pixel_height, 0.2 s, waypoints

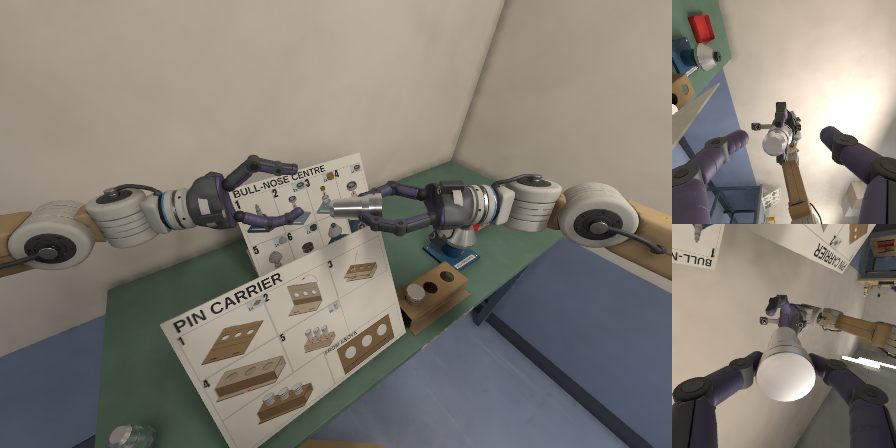R 50 231 303, -100 6 5, -5 0 -100, 31, tips 0 -23 145, 0 24 146. L -72 223 329, 96 0 27, 0 -100 0, 64, tips 0 41 146, 0 -40 147. Base. Head 3 41. Camera 611, 0 66 75, 100 0 0

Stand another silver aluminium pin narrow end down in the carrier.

R379212360501498483485t500526489i500462482 L284188389500500500501t500500500i500500500 B500500500
